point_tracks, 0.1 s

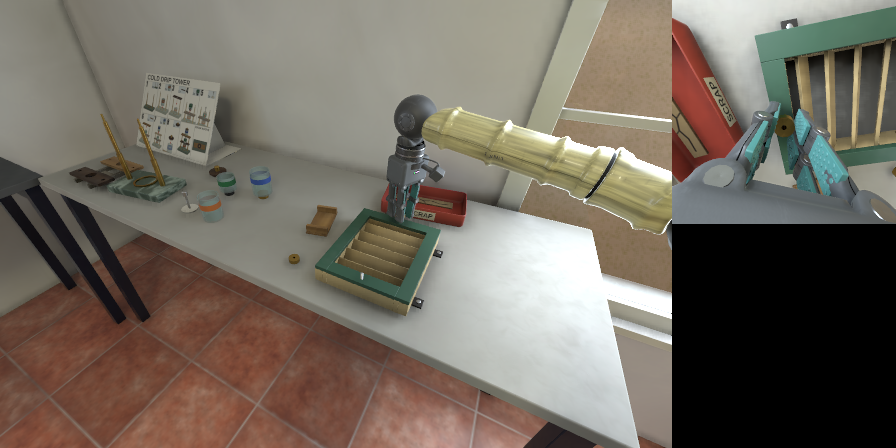R 163 -35 762, 0 80 59, -82 33 -46, 21. Base. Camera 499, 0 -81 -59
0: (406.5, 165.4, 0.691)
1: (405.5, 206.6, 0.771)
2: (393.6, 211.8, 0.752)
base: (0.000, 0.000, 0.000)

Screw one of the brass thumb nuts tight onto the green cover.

0: (406.5, 166.5, 0.693)
1: (404.5, 207.9, 0.772)
2: (394.7, 212.2, 0.756)
